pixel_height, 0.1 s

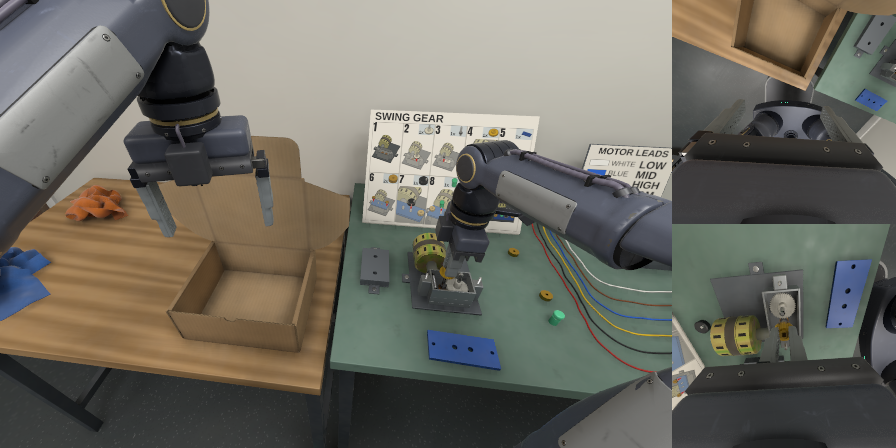R 225 440 399, 0 100 0, -12 0 -99, 13. L -147 235 292, 0 100 0, 98 0 18, 110. Base. Camera 535, 0 64 77, 100 0 0

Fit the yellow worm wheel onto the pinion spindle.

R449268089500500500487 L218219300 B500500500
